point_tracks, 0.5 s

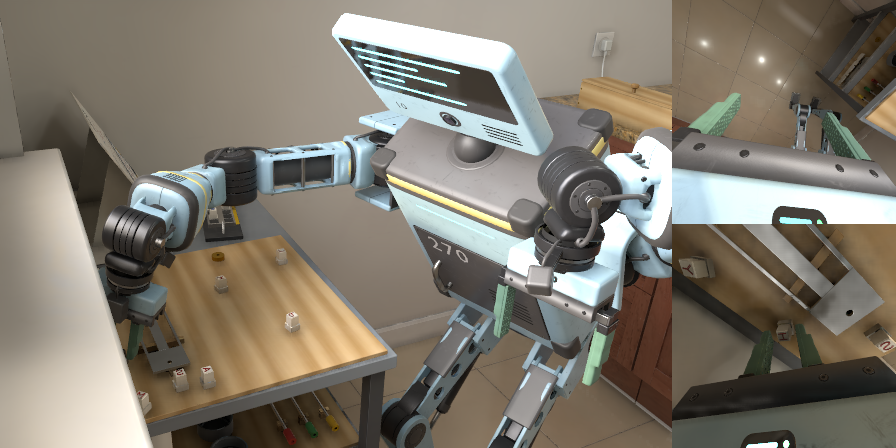R -344 195 1068, -24 87 43, 95 30 -9, 31. L 248 148 795, -3 90 43, -68 -34 65, 110. Base. Camera 697, 3 -90 -43
0: (127.4, 282.6, 1.017)
1: (104.9, 340.1, 1.071)
2: (134.2, 350.4, 1.066)
10: (562.3, 258.6, 0.743)
11: (498.3, 323.3, 0.837)
12: (594.9, 373.9, 0.752)
base: (0.000, 0.000, 0.000)

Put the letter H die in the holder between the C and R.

0: (127.3, 288.0, 1.022)
1: (113.2, 348.3, 1.073)
2: (124.7, 352.4, 1.072)
